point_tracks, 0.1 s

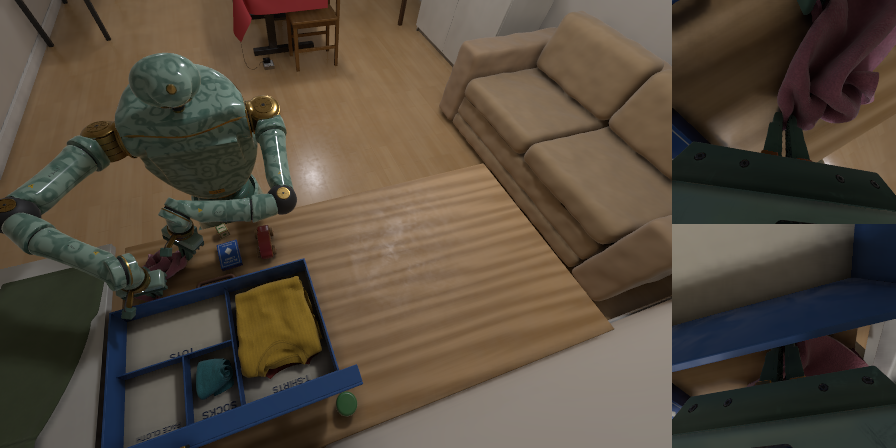R -541 209 916, -11 45 89, -95 22 -23, 5. L -484 101 987, -23 63 74, -90 -44 9, 6. Base. Camera 1677, 4 -54 -84
0: (137.2, 281.0, 0.809)
1: (160.2, 291.0, 0.919)
2: (151.0, 293.3, 0.913)
10: (181.0, 231.5, 0.899)
11: (182.7, 252.4, 0.988)
12: (189.6, 256.0, 0.986)
base: (0.000, 0.000, 0.000)

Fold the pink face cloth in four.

0: (137.5, 281.5, 0.813)
1: (159.9, 291.5, 0.922)
2: (151.8, 293.5, 0.916)
10: (181.1, 232.3, 0.901)
11: (183.3, 253.1, 0.991)
12: (189.7, 256.4, 0.989)
